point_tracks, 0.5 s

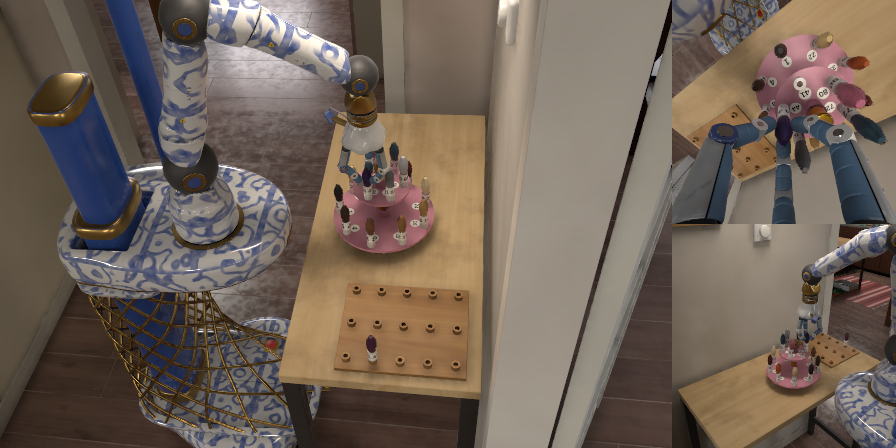R 65 -105 1531, 9 68 73, 94 -30 17, 20, tips 0 -19 146, 15 9 146, -15 8 147. Base. Camera 2070, -9 -68 -73
0: (362.3, 129.2, 1.444)
1: (357.2, 176.1, 1.528)
2: (374.6, 170.6, 1.534)
3: (0.000, -0.019, 0.146)
4: (0.015, 0.009, 0.146)
5: (-0.015, 0.008, 0.147)
base: (0.000, 0.000, 0.000)

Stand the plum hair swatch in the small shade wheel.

0: (362.0, 123.8, 1.432)
1: (355.3, 171.8, 1.515)
2: (376.1, 165.3, 1.523)
3: (0.000, -0.021, 0.146)
4: (0.019, 0.011, 0.146)
5: (-0.018, 0.010, 0.147)
